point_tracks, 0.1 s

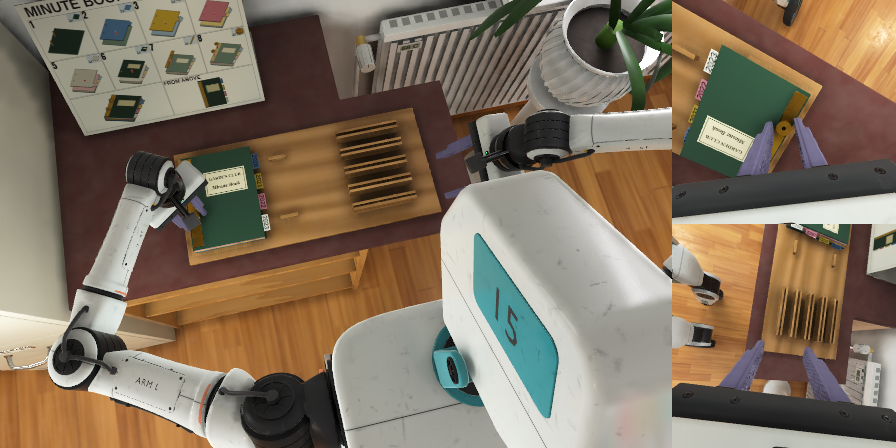R 212 -94 985, -34 12 93, -21 -98 5, 65. L -301 -14 1101, 0 27 96, -66 73 -20, 34. Base. Camera 1913, 0 -26 -96
0: (487.1, 158.2, 0.874)
1: (453.0, 195.1, 0.984)
2: (442.9, 151.2, 0.987)
10: (174.8, 198.5, 0.985)
11: (182.7, 225.8, 1.096)
12: (201.0, 207.1, 1.106)
base: (0.000, 0.000, 0.000)

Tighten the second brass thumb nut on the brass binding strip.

0: (486.9, 158.3, 0.874)
1: (452.9, 195.2, 0.984)
2: (442.8, 151.3, 0.988)
10: (174.8, 198.8, 0.985)
11: (188.1, 228.6, 1.094)
12: (195.8, 204.5, 1.108)
